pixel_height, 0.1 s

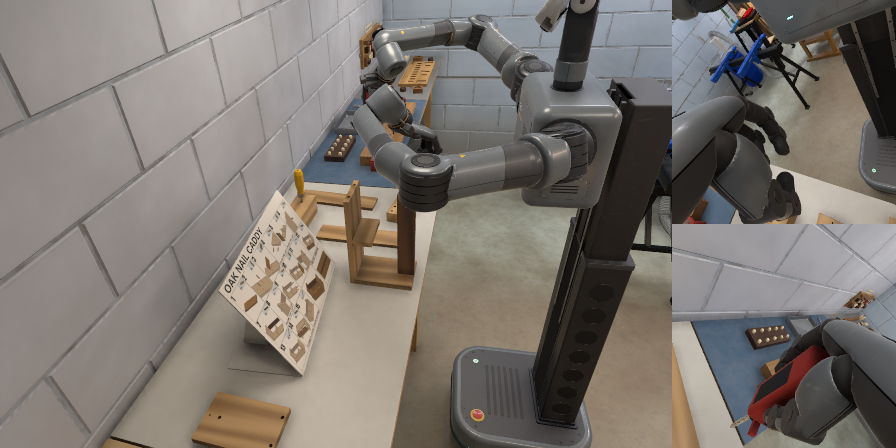R 75 536 1429, -4 100 8, -31 -9 95, 35, tips 16 22 123, 26 74 124, 6 74 125, -15 71 121. L 187 577 1102, -1 100 0, -87 -1 -49, 8, tips 17 -29 108, 25 -63 109, 6 -44 75, -13 -40 67. Base. Camera 892, -5 57 82, 100 8 0

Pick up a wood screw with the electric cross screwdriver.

R383116329499519499485t507550475i499479495m500476492r501494498 L421163315500500500499t500500500i500501500m500500499r500500500 B500500500
